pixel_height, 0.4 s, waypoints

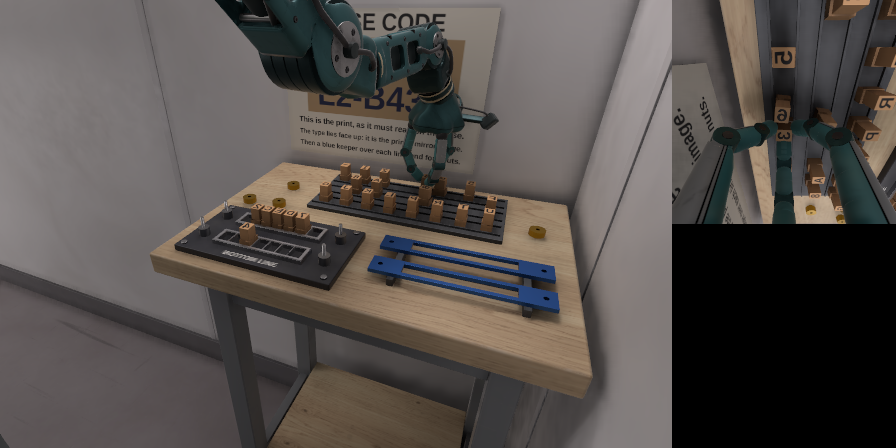R 173 308 725, -5 100 2, -80 -3 -60, 16, tips 0 -18 153, 16 9 153, -11 7 152. Base. Camera 354, -1 50 87, 100 1 0

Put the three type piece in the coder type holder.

R426158079500500500486t500507497i490494496m505497497 B500500500
